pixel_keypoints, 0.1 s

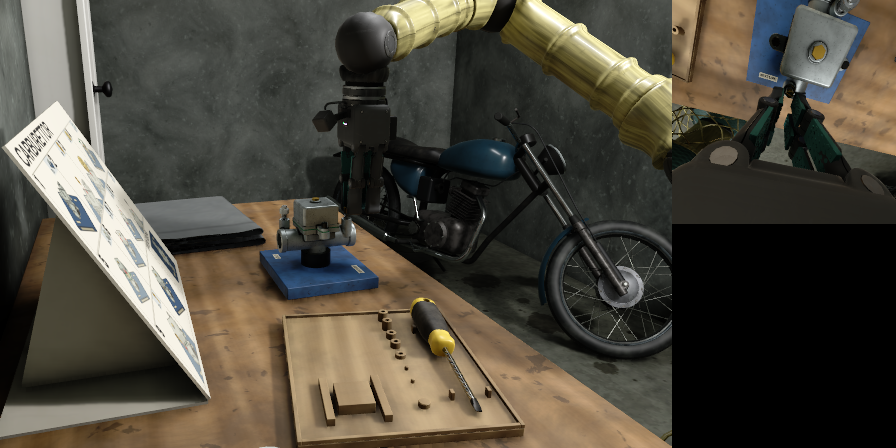R 38 -36 918, -2 96 28, -34 -27 90, 13. Camera 1164, 1 -96 -28

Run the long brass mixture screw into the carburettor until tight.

R523345509528464513512459505
